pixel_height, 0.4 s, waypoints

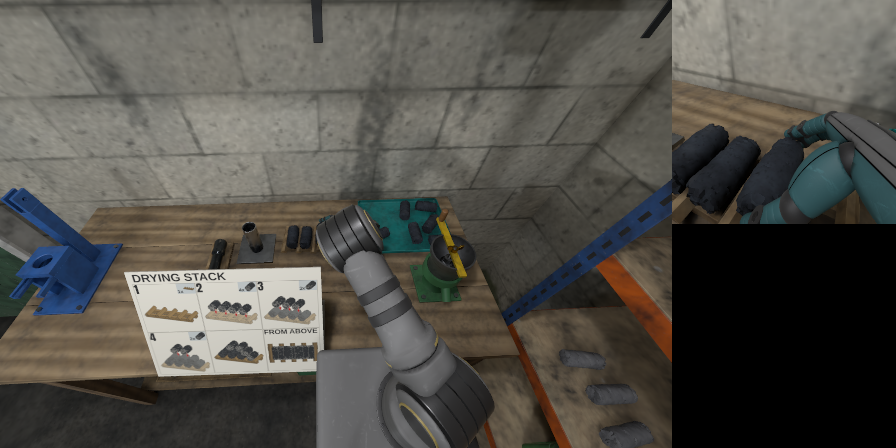R -47 702 551, -64 76 -1, -1 0 100, 81, tips 14 -4 104, 20 92 103, 3 86 105. Base. Head -3 50. Camera 761, 0 77 64, 100 0 0

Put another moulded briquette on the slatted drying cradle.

R321236045500500500486t498512500i500495502m500482499 B500500500 E500500
